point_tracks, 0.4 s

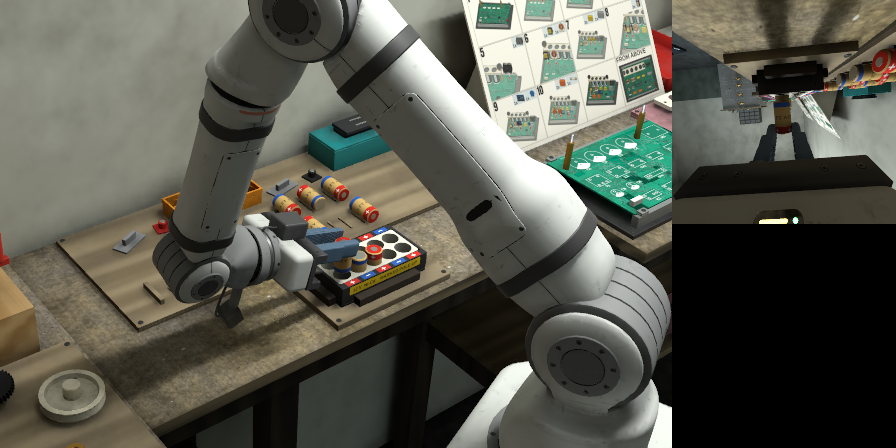R 6 23 1323, 75 -9 66, -62 -47 63, 21. Camera 848, 5 -83 -56
0: (264.1, 252.4, 1.244)
1: (350.1, 249.6, 1.310)
2: (329.7, 233.8, 1.336)

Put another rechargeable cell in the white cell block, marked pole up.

0: (264.3, 255.7, 1.247)
1: (347.6, 250.8, 1.316)
2: (332.2, 238.8, 1.336)
